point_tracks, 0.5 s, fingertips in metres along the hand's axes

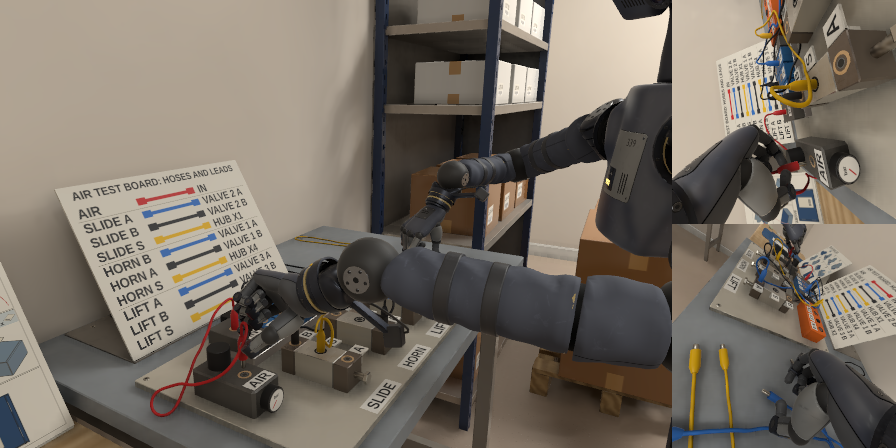R 201 95 1142, 0 97 25, -80 15 -57, 14, tips 18 26 106, 17 68 108, 6 44 74, -10 41 66, -22 39 60. L -130 159 647, -77 63 -3, 25 26 -93, 1, tips 18 -34 107, 18 -55 109, 6 -45 63, -11 -43 55, -22 -42 50. Base. Camera 1251, 0 -97 -25
0: (424.2, 213.4, 1.112)
1: (427.1, 262.5, 1.152)
2: (416.7, 265.4, 1.132)
3 thumb: (0.018, 0.026, 0.106)
4 index: (0.017, 0.068, 0.108)
5 middle: (0.006, 0.044, 0.074)
6 ring: (-0.010, 0.041, 0.066)
7 little: (-0.022, 0.039, 0.060)
10: (306.6, 286.0, 0.651)
11: (236.1, 348.5, 0.637)
12: (235.2, 340.8, 0.656)
13 thumb: (0.018, -0.034, 0.107)
14 index: (0.018, -0.055, 0.109)
15 middle: (0.006, -0.045, 0.063)
16 ring: (-0.011, -0.043, 0.055)
17 little: (-0.022, -0.042, 0.050)
base: (0.000, 0.000, 0.000)

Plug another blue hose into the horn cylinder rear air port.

0: (424.2, 223.8, 1.118)
1: (427.0, 272.2, 1.159)
2: (416.8, 275.4, 1.138)
4 index: (0.017, 0.067, 0.108)
5 middle: (0.006, 0.044, 0.075)
7 little: (-0.021, 0.039, 0.060)
10: (306.0, 289.5, 0.651)
11: (236.9, 353.4, 0.638)
12: (236.0, 345.9, 0.657)
13 thumb: (0.019, -0.046, 0.101)
14 index: (0.021, -0.044, 0.102)
16 ring: (-0.011, -0.044, 0.055)
